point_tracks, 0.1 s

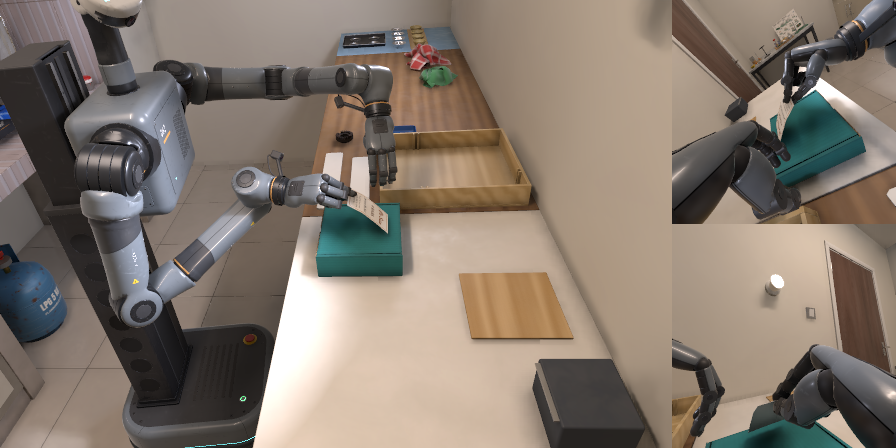R 30 -61 1075, 88 26 39, 43 -12 -90, 0, tips 16 38 123, 23 47 124, 6 45 65, -13 42 58. L 95 -120 1192, 5 82 57, -9 -56 82, 39, tips 17 -20 123, 26 -75 125, 6 -76 124, -15 -75 121. Base. Camera 712, -8 -82 -57
0: (298.6, 179.0, 1.029)
1: (346.7, 195.7, 1.084)
2: (350.9, 194.2, 1.066)
3: (0.016, 0.038, 0.123)
4: (0.023, 0.047, 0.124)
5: (0.006, 0.045, 0.065)
6: (-0.013, 0.042, 0.058)
10: (373.8, 127.4, 1.124)
11: (372.4, 167.9, 1.217)
12: (376.3, 179.6, 1.168)
13: (0.017, -0.020, 0.123)
14: (0.026, -0.075, 0.125)
15: (0.006, -0.076, 0.124)
16: (-0.015, -0.075, 0.121)
base: (0.000, 0.000, 0.000)

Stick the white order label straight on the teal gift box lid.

0: (294.4, 186.8, 1.041)
1: (342.3, 202.5, 1.097)
2: (346.3, 201.4, 1.079)
3: (0.019, 0.045, 0.121)
4: (0.024, 0.043, 0.122)
6: (-0.014, 0.042, 0.058)
10: (373.2, 135.5, 1.104)
11: (372.1, 176.5, 1.195)
12: (375.7, 187.8, 1.150)
13: (0.017, -0.025, 0.123)
14: (0.026, -0.070, 0.124)
15: (0.006, -0.072, 0.124)
16: (-0.015, -0.072, 0.121)
